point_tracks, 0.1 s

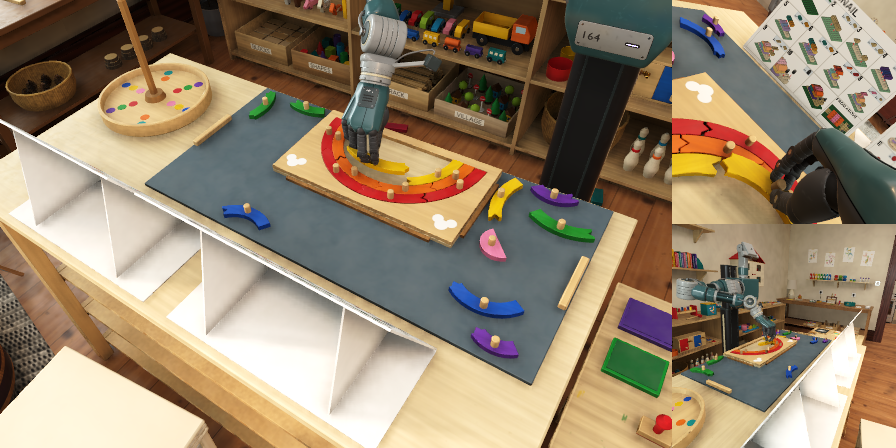R 74 -140 1085, 6 69 72, -38 68 -62, 5, tips 15 37 125, 24 57 126, 6 56 125, -9 41 63, -22 39 57. Base. Camera 780, -6 -68 -73
0: (371.6, 101.6, 0.999)
1: (374.4, 149.2, 1.093)
2: (370.1, 156.7, 1.077)
3: (0.015, 0.037, 0.125)
4: (0.024, 0.057, 0.126)
5: (0.006, 0.056, 0.125)
6: (-0.009, 0.041, 0.063)
7: (-0.022, 0.039, 0.057)
base: (0.000, 0.000, 0.000)

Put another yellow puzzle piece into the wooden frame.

0: (371.1, 102.2, 1.002)
1: (374.0, 150.9, 1.093)
2: (370.4, 156.8, 1.080)
3: (0.016, 0.042, 0.123)
4: (0.023, 0.053, 0.125)
5: (0.006, 0.054, 0.124)
6: (-0.010, 0.041, 0.063)
7: (-0.021, 0.039, 0.057)
